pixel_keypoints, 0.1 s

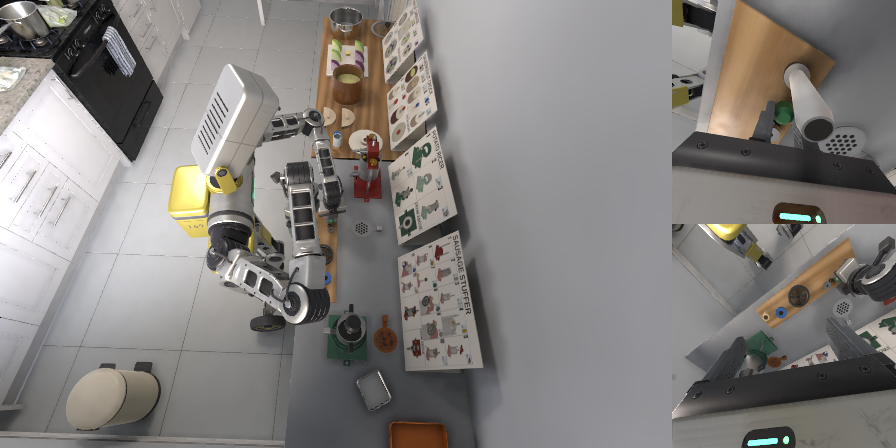R -93 -15 895, -3 47 88, 40 -80 45, 110. L -21 -20 1299, -3 49 87, 97 -19 14, 25. Base. Camera 1161, 3 -48 -88

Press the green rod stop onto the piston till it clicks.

R465457500 L498461474499484475494486477
